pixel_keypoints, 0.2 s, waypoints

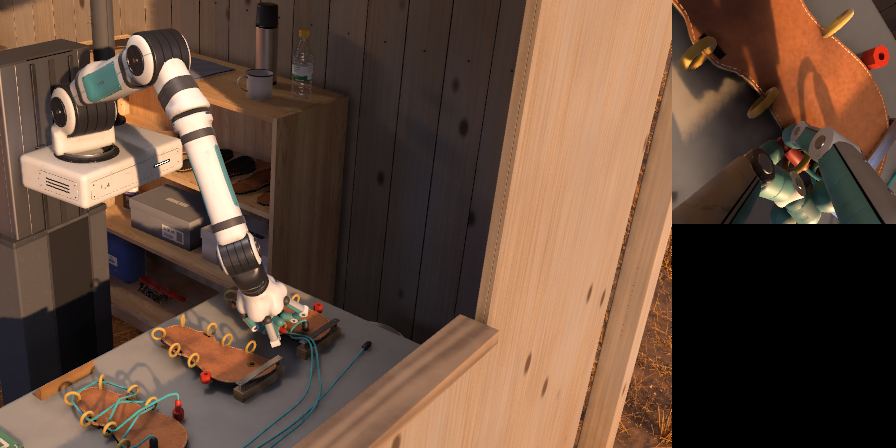R -127 212 1720, 21 62 75, 74 40 -54, 37, tips 0 26 107, 10 -3 149, 16 22 108, -16 22 108, -8 -2 147. Base. Camera 975, 7 -90 -43

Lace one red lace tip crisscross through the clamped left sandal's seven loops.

R429599500431636500447657502t500500500i493501497m500499500r500500500l506501496
